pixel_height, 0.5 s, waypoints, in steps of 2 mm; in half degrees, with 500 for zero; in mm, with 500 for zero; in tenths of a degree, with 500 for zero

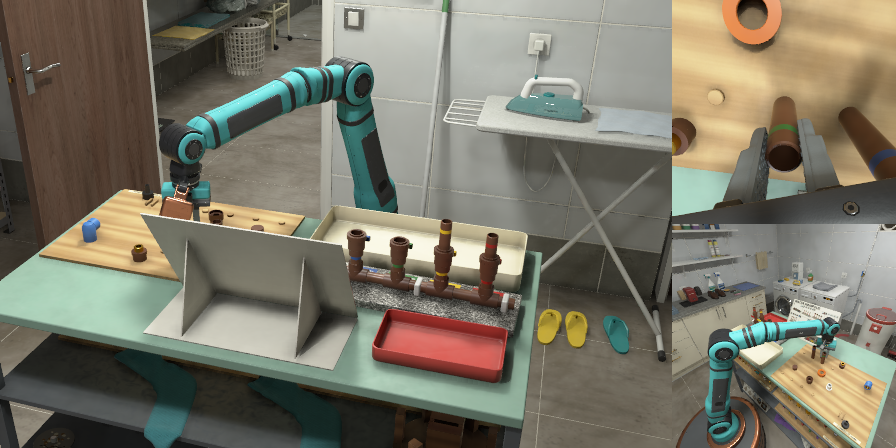R -343 868 1649, 0 100 0, 99 0 10, 24. Base. Camera 1811, 1 46 89, 100 -2 0

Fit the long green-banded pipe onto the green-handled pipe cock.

R203208497500500500478 B500500500
